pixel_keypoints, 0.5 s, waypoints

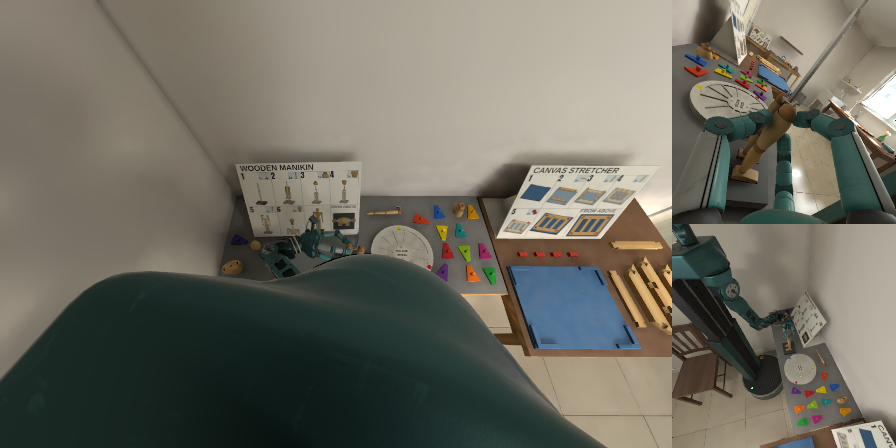R 35 86 733, 98 19 -7, -20 84 -50, 26, tips 0 -25 153, 17 10 152, -17 10 151. Base. Head 23 64. Camera 1620, 0 -45 -90

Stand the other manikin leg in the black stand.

R474528504510533499508545510t501515494i493489495m501492498 B500500500
